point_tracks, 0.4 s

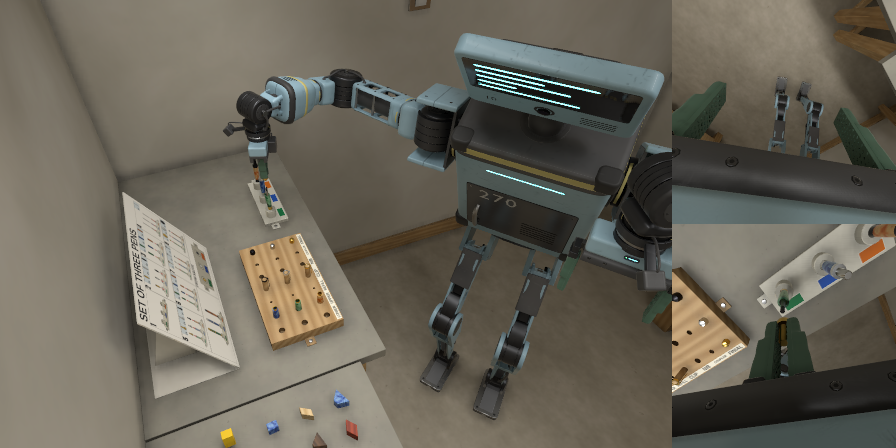R -207 -148 1355, 2 73 68, -1 -68 73, 8. L 408 110 712, 2 73 69, -85 -35 39, 110. Base. Camera 988, -2 -73 -68
0: (257.8, 136.0, 1.273)
1: (262.8, 174.6, 1.344)
2: (263.8, 168.7, 1.365)
10: (637.4, 240.1, 0.630)
11: (559.5, 278.9, 0.738)
12: (651.9, 314.0, 0.686)
base: (0.000, 0.000, 0.000)

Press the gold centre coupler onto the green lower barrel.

0: (258.2, 141.0, 1.283)
1: (263.3, 178.3, 1.357)
2: (264.0, 174.0, 1.372)
10: (637.5, 240.1, 0.630)
11: (559.6, 278.8, 0.737)
12: (652.1, 314.0, 0.686)
